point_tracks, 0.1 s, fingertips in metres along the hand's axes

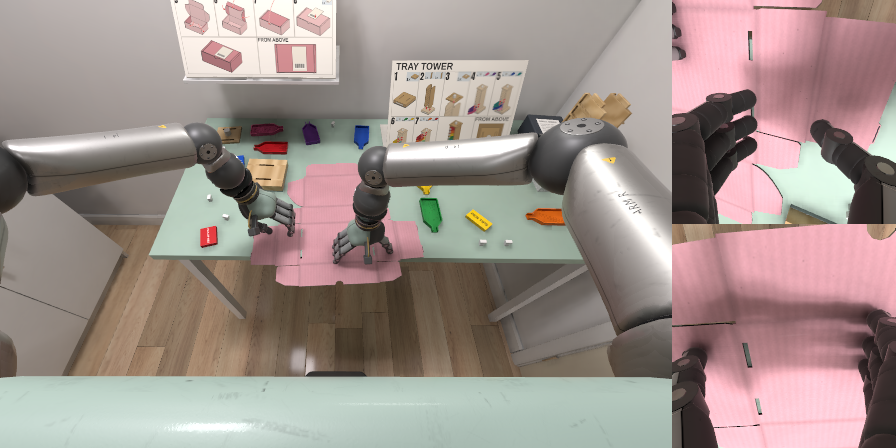R 73 75 775, 0 55 83, -100 4 -4, 126, tips 0 -77 145, 23 74 146, 0 74 147, -23 74 147. L -158 10 772, 31 52 80, -95 20 24, 45, tips 0 32 145, 23 -31 147, 0 -31 147, -23 -31 147. Base. Head 0 56. Camera 1503, 0 -56 -83
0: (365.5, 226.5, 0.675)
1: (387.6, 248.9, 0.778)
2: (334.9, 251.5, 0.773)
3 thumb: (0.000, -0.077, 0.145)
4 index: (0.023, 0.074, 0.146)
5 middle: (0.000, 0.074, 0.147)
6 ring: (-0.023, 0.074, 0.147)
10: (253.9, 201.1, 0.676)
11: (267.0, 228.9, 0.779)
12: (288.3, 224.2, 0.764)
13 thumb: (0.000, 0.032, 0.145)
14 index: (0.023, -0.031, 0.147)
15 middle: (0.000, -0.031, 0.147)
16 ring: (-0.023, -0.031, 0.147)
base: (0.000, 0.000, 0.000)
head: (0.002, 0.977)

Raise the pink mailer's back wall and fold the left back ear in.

0: (365.2, 232.9, 0.673)
1: (386.2, 251.4, 0.780)
2: (336.5, 254.1, 0.777)
3 thumb: (0.000, -0.072, 0.147)
4 index: (0.023, 0.072, 0.147)
5 middle: (0.000, 0.073, 0.147)
6 ring: (-0.023, 0.073, 0.147)
10: (239.8, 193.7, 0.688)
11: (263.4, 220.6, 0.789)
12: (281.8, 213.4, 0.763)
13 thumb: (0.000, 0.033, 0.145)
14 index: (0.023, -0.031, 0.148)
15 middle: (0.000, -0.030, 0.146)
16 ring: (-0.023, -0.030, 0.147)
